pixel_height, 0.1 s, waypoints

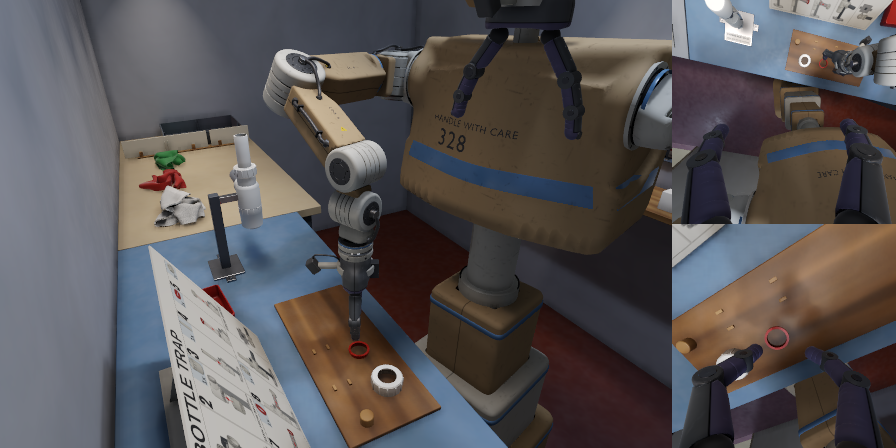R 22 524 615, 0 100 0, 9 0 100, 49, tips 0 -33 146, 0 33 146. L 207 121 506, 0 100 0, -63 0 77, 126, tips 0 75 146, 0 -74 147. Base. Camera 592, -1 46 89, 100 3 0

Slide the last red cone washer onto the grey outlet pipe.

R355319068500500500499t500500499i500500500 L509114471500500500500 B503507500
